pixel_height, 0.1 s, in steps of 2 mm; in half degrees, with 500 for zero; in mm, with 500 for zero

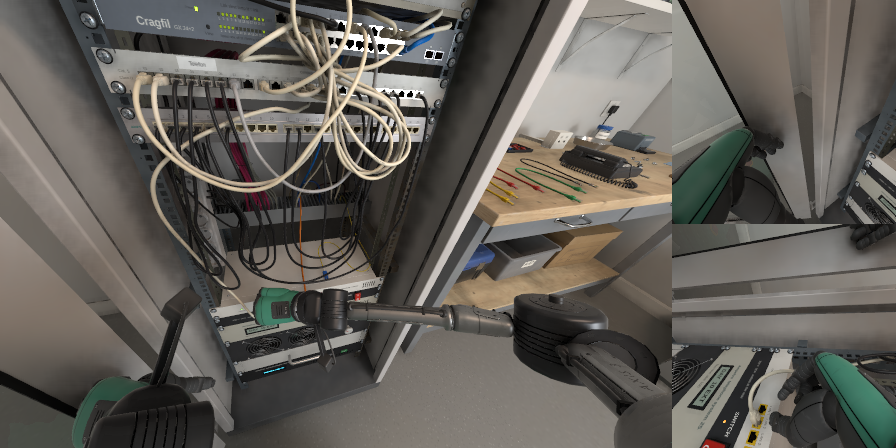R -120 512 326, -27 69 67, -95 -8 -31, 7, tips 15 31 124, 16 62 125, 7 44 74, -10 40 66, -21 39 59. L -215 401 119, 0 90 43, 100 -3 6, 96, tips 15 12 123, 21 -106 124, 4 -106 125, -13 -107 122, -28 -104 102. Camera 1169, 5 60 80, 100 -9 0

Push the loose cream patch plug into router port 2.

R269305328500500500502t500498500i499503501m500500500r500500500l500500499 L163385384
